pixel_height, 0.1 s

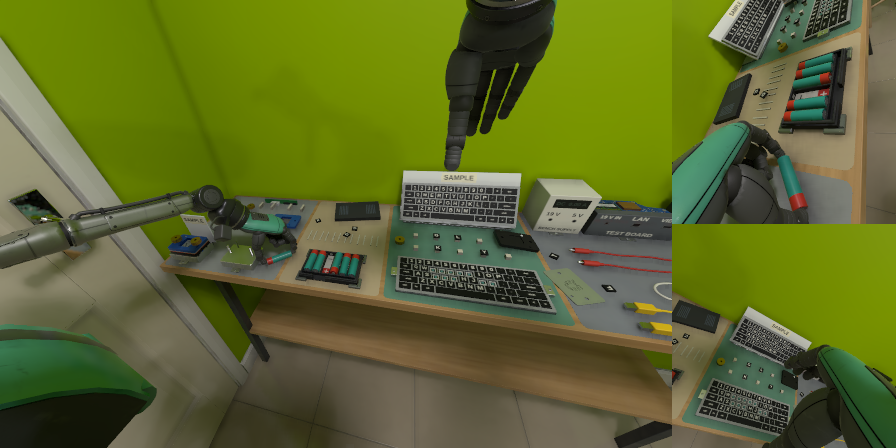R 140 110 296, 0 100 0, 45 0 89, 96, tips 15 -12 123, 21 106 124, 4 106 125, -13 107 122, -28 104 102. L -188 429 451, 0 100 0, -91 0 -42, 41, tips 15 -8 124, 15 -85 125, 6 -43 74, -10 -40 66, -21 -39 60. Base. Camera 449, -5 60 80, 100 9 0

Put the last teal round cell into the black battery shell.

R457140338t500500500i500500500 L278254020500500500484t501486499i501514499m500500497r500500497l501500497 B500500500
